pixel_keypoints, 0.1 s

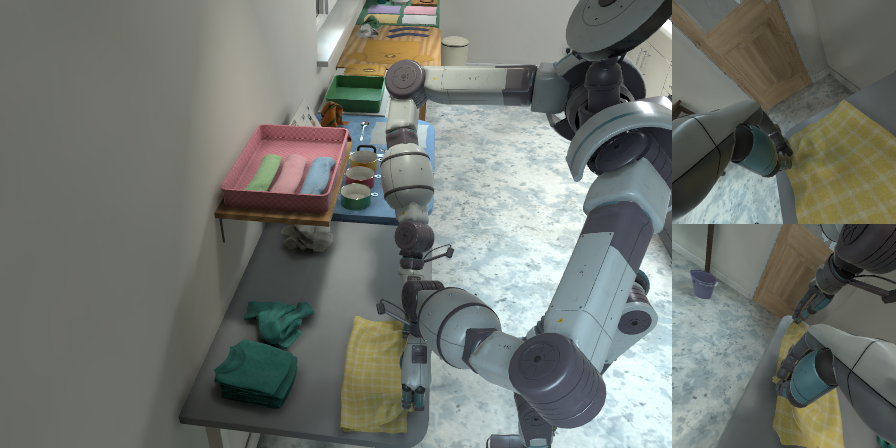R 211 285 1554, 0 85 53, -18 52 -83, 1, tips 22 50 151, 29 70 153, 6 71 153. L 177 417 1357, 2 81 58, 7 -58 81, 0, tips 21 -50 154, 30 -67 155, 6 -62 154. Base. Camera 1892, -1 -83 -56

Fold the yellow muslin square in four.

R578599497575648495575653500t500503499i500498499m500500500 L575707496572752496572762496t502483494i499511496m500504498 B500500500
